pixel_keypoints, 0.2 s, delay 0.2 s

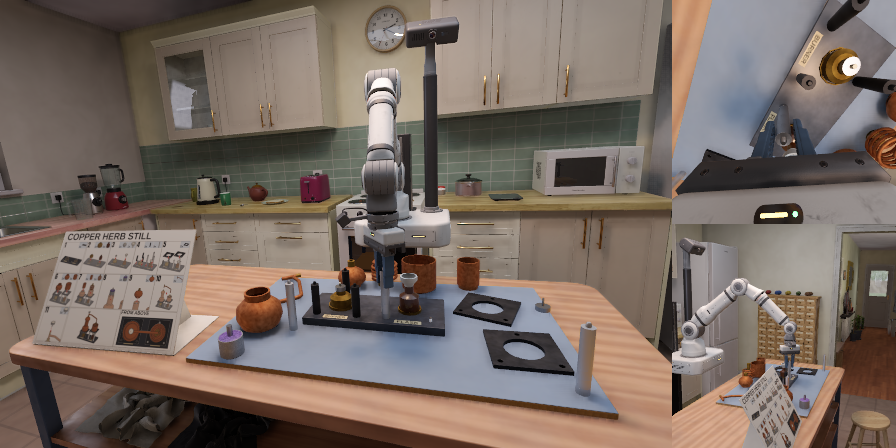R 107 123 750, 7 98 20, -31 -17 94, 25. Base. Camera 402, -7 -98 -20

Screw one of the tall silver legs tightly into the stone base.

R545502499557583517537580483
